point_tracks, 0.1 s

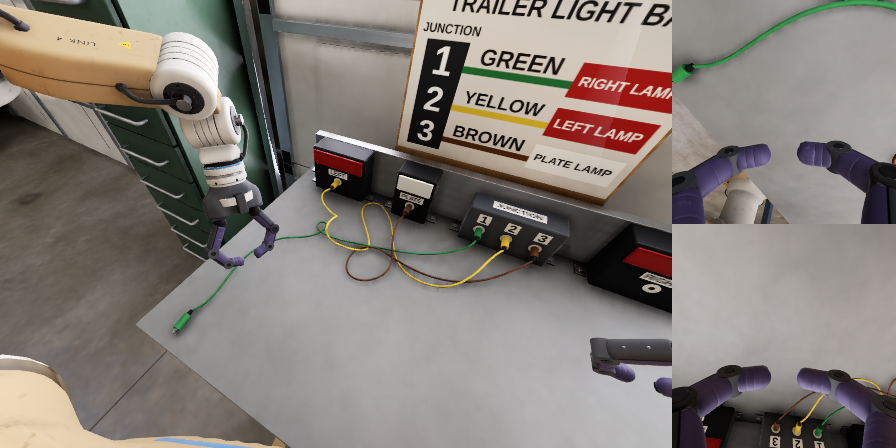R 298 155 265, 6 58 81, -94 -25 25, 20, tips 0 -18 130, 0 18 130. L -154 68 485, 11 91 40, 74 -35 58, 20, tips 0 18 130, 0 -18 130. Base. Head 21 45. Camera 478, 0 -70 -71
0: (799.6, 360.0, 0.168)
1: (660.8, 388.2, 0.260)
2: (612.2, 372.3, 0.270)
3: (0.000, -0.018, 0.130)
4: (0.000, 0.018, 0.130)
10: (231.8, 197.5, 0.436)
11: (259.4, 255.8, 0.496)
12: (239.1, 265.3, 0.473)
13: (0.000, 0.018, 0.130)
14: (0.000, -0.018, 0.130)
base: (0.000, 0.000, 0.000)
head: (0.363, 0.788)

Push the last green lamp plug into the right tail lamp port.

0: (800.4, 360.3, 0.168)
1: (661.3, 388.3, 0.260)
2: (612.5, 372.4, 0.270)
10: (199.2, 211.0, 0.419)
11: (226.3, 273.0, 0.474)
12: (201.5, 278.0, 0.461)
